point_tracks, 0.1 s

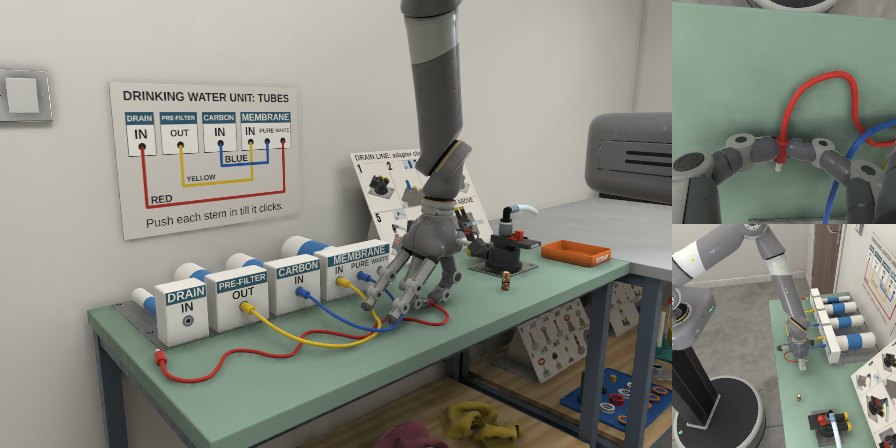R 173 153 976, -7 98 21, -78 8 -62, 6, tips 0 -17 157, 30 125 157, 0 12 160, -30 126 155. Camera 356, -1 -98 -21
0: (432.8, 242.6, 0.951)
1: (430.5, 302.6, 0.984)
2: (421.4, 305.1, 0.968)
3: (0.000, -0.017, 0.157)
4: (0.030, 0.125, 0.157)
5: (0.000, 0.012, 0.160)
6: (-0.030, 0.126, 0.155)

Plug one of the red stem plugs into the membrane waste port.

0: (433.3, 231.1, 0.949)
1: (429.2, 292.0, 0.979)
2: (422.1, 293.6, 0.967)
3: (0.000, 0.000, 0.146)
4: (0.030, 0.127, 0.156)
5: (0.000, -0.017, 0.139)
